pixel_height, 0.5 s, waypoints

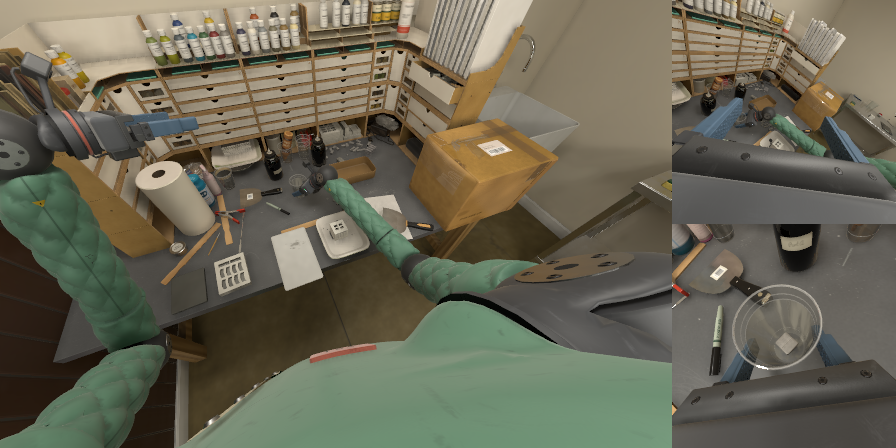R -169 753 769, -65 68 35, 47 0 88, 75. L -303 223 408, 60 26 76, 80 -22 -56, 110. Camera 799, 0 80 60, 100 0 0

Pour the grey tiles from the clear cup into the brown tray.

R299188046500500500495 L174120576
